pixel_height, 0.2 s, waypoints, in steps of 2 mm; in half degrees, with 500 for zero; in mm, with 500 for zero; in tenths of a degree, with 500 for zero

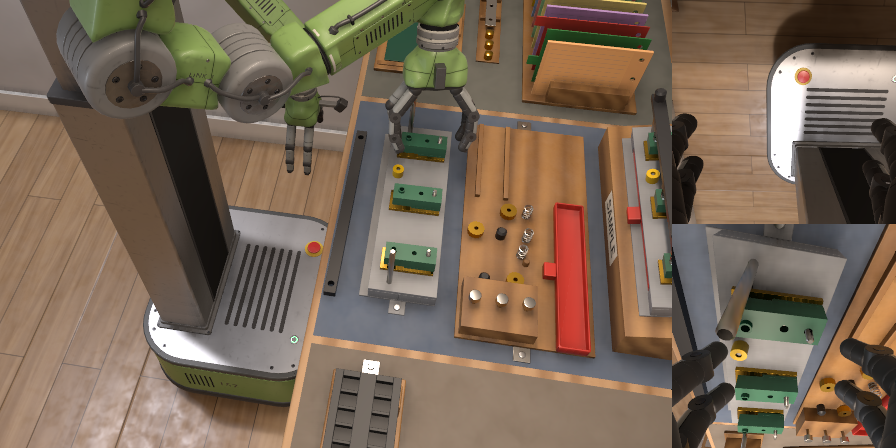R 142 787 694, 0 92 -38, 100 0 2, 85, tips 18 -50 146, 18 51 147, -18 49 147, -18 -49 147. L -74 1090 955, 0 100 0, -16 0 -99, 126, tips 18 74 147, 18 -74 147, -18 -74 147, -18 74 147. Base. Camera 1692, -1 83 56, 100 1 0

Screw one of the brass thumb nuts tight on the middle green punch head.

R437142458506461501481t500512500i500489500m500489500r500512500 L304141301 B500500500
